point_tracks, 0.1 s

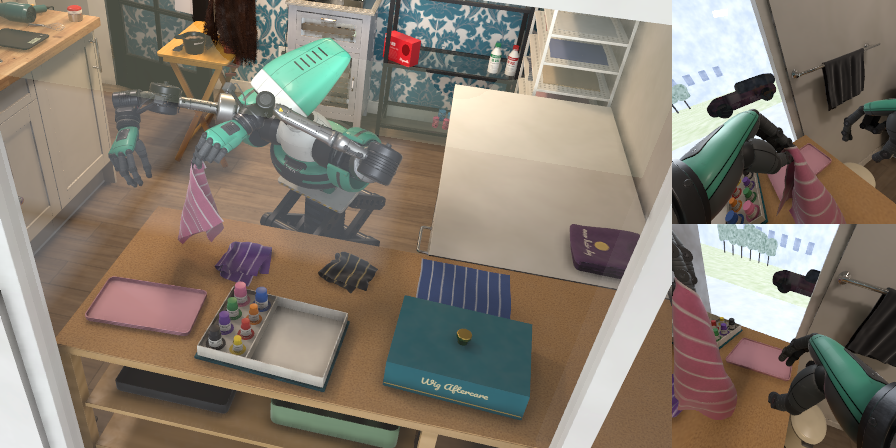R -511 -123 1725, 31 90 31, -20 38 -90, 51, tips 15 14 124, 24 79 126, 6 79 125, -10 40 66, -22 39 59. L -345 -158 1641, -59 72 36, 37 -15 92, 0, tips 15 -39 125, 25 -47 125, 5 -50 126, -10 -43 56, -22 -42 51. Base. Camera 1993, 7 -80 -59
0: (123.0, 133.7, 1.687)
1: (147.7, 172.3, 1.757)
2: (135.2, 180.8, 1.693)
3: (0.015, 0.014, 0.124)
4: (0.024, 0.079, 0.126)
5: (0.006, 0.079, 0.125)
6: (-0.010, 0.040, 0.066)
7: (-0.022, 0.039, 0.059)
10: (223.2, 123.3, 1.599)
11: (200.1, 160.2, 1.651)
12: (195.6, 160.6, 1.632)
13: (0.015, -0.039, 0.125)
14: (0.025, -0.047, 0.125)
15: (0.005, -0.050, 0.126)
16: (-0.010, -0.043, 0.056)
17: (-0.022, -0.042, 0.051)
base: (0.000, 0.000, 0.000)

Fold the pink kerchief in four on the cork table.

0: (123.0, 133.7, 1.687)
1: (147.8, 172.2, 1.757)
2: (135.2, 180.8, 1.693)
6: (-0.010, 0.040, 0.065)
10: (223.2, 123.3, 1.599)
11: (200.1, 160.1, 1.651)
12: (195.6, 160.6, 1.632)
13: (0.016, -0.057, 0.119)
14: (0.022, -0.040, 0.122)
15: (0.005, -0.040, 0.121)
17: (-0.021, -0.041, 0.051)
base: (0.000, 0.000, 0.001)
